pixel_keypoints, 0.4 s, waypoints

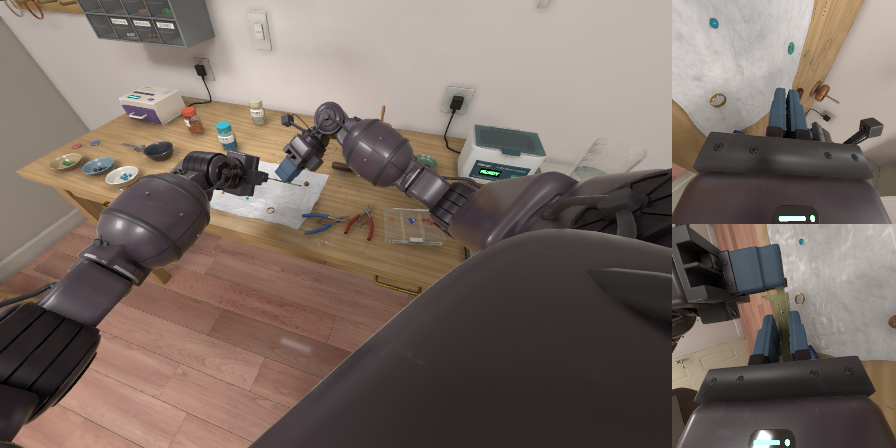R -129 -126 640, -69 65 30, 29 -13 95, 15. L -199 -125 657, 29 -12 95, 23 -95 -19, 2. Camera 502, 0 -66 -75

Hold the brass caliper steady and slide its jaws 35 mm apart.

R480372501446424506451425494 L388421504421422504419430502
